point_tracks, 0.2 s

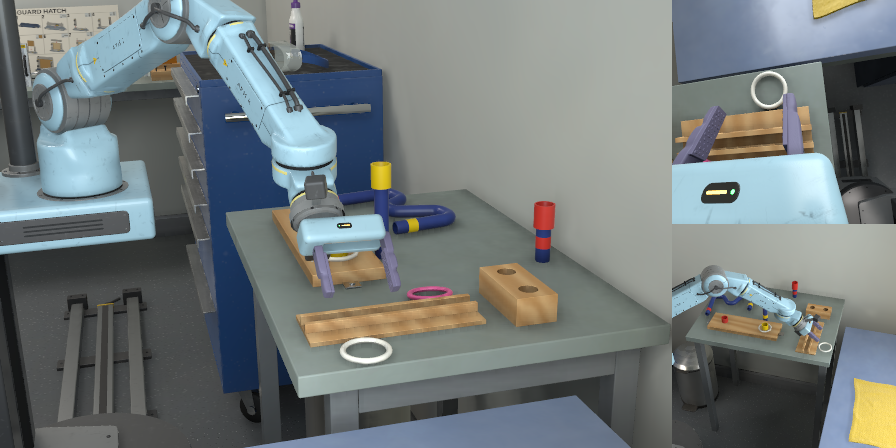R -4 74 1032, 19 85 -50, -96 7 -26, 72. Base. Camera 461, -3 -95 -30
0: (313.3, 201.6, 1.092)
1: (367.8, 281.5, 1.044)
2: (294.0, 288.2, 1.020)
base: (0.000, 0.000, 0.000)

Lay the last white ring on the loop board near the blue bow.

0: (311.9, 226.1, 1.067)
1: (371.5, 307.5, 1.023)
2: (296.9, 318.1, 0.997)
